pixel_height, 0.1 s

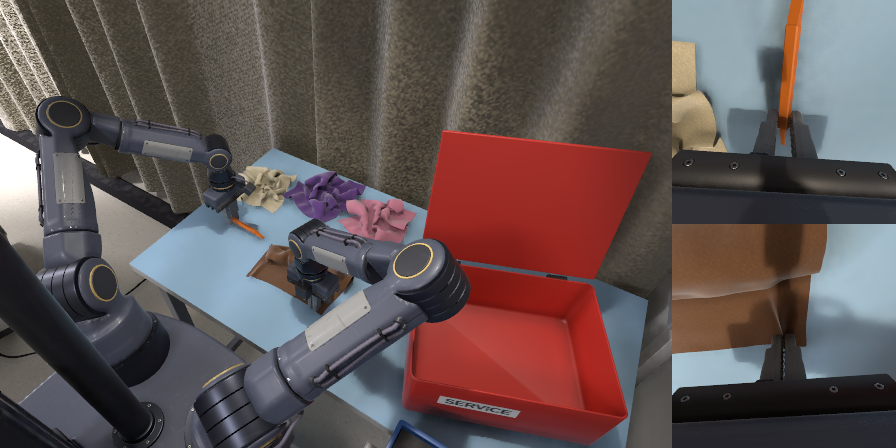R -50 852 565, 0 100 0, 83 0 -56, 2. L -291 847 846, 0 100 0, -56 0 -83, 14. Base. Camera 868, 0 72 70, 100 0 0

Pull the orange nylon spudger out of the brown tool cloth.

R314303016500500500498 L231218019500500500497 B500500500
